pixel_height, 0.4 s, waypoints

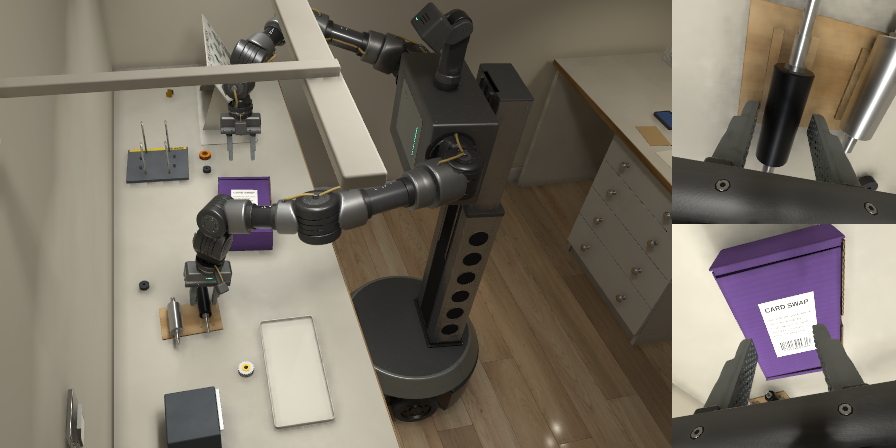R -187 1156 1480, 3 96 -27, 99 0 12, 50. L -246 1309 1071, -17 98 -4, -95 -17 -26, 44. Base. Camera 1341, 5 69 72, 100 -7 0

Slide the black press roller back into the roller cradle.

R241154186 L203300028500500500495 B500500500
